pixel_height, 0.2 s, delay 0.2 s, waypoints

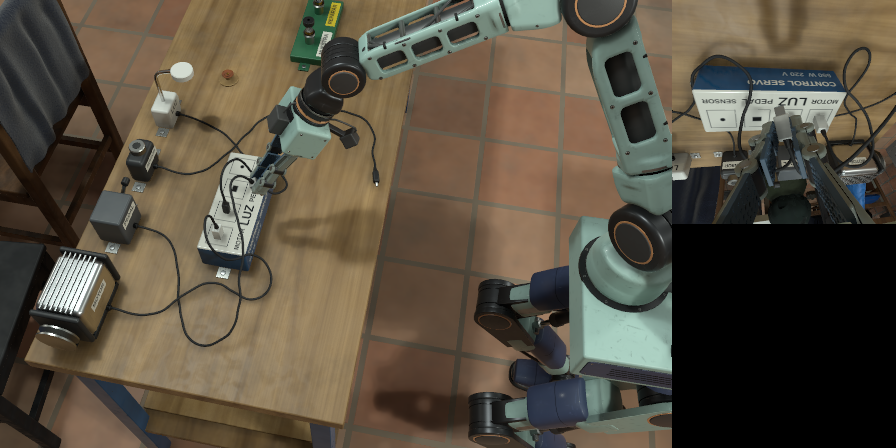R -135 962 688, -50 86 -9, 17 -1 -99, 17. Base. Camera 1107, 0 85 53, 100 1 0

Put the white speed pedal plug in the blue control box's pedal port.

R249171134499526524483 B500500500
